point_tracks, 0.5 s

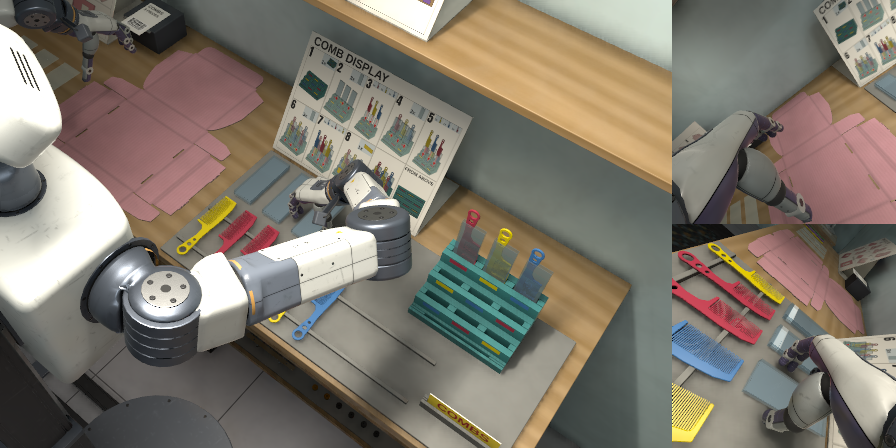R -55 -9 1525, -4 59 81, -80 -51 33, 62, tips 15 8 125, 23 84 126, 6 84 125, -10 40 66, -21 39 59. L -467 -335 1422, -4 58 81, -61 63 -48, 96, tips 15 12 123, 21 -106 124, 4 -106 125, -13 -107 122, -28 -104 102. Camera 1272, 4 -58 -81
0: (310.9, 184.8, 1.428)
1: (324.8, 228.5, 1.512)
2: (295.8, 209.8, 1.538)
3: (0.015, 0.008, 0.125)
4: (0.023, 0.084, 0.126)
5: (0.006, 0.084, 0.125)
6: (-0.010, 0.040, 0.066)
7: (-0.021, 0.039, 0.059)
10: (93.9, 11.9, 1.324)
11: (85.8, 75.1, 1.394)
12: (129.1, 46.2, 1.450)
13: (0.015, 0.012, 0.123)
14: (0.021, -0.106, 0.124)
15: (0.004, -0.106, 0.125)
16: (-0.013, -0.107, 0.122)
17: (-0.028, -0.104, 0.102)

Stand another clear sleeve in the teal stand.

0: (310.7, 187.2, 1.434)
1: (321.9, 228.9, 1.520)
2: (298.2, 213.6, 1.542)
3: (0.015, 0.013, 0.125)
4: (0.023, 0.075, 0.126)
5: (0.006, 0.074, 0.125)
10: (94.0, 11.9, 1.324)
11: (85.8, 75.1, 1.394)
12: (129.1, 46.1, 1.450)
